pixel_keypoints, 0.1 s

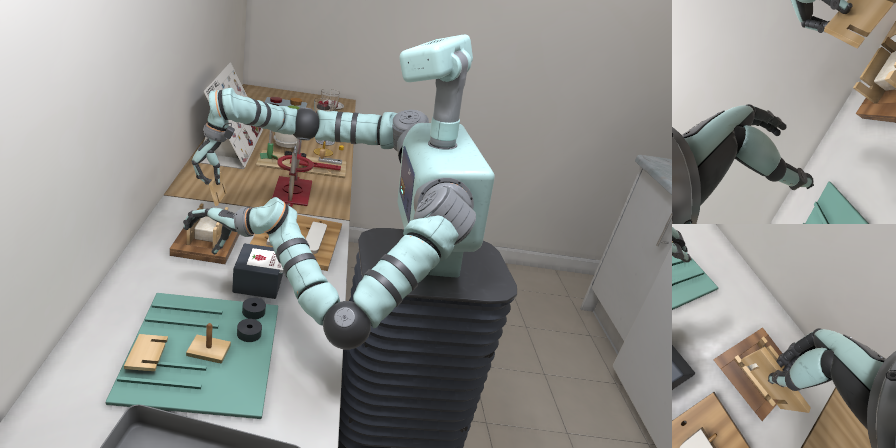R -320 -111 1466, 28 86 42, -95 30 3, 2, tips 14 31 105, 18 46 105, 3 45 103. L -307 31 1291, -64 65 41, 71 70 1, 70, tips 13 2 105, 18 -80 105, 4 -80 105. Base. Camera 1710, 13 -87 -48

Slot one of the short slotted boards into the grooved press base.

R360375495379436499375439498t501525489i499488495m501489494 L381482472370558471341525470t500499500i500500500m500500500 B500500500
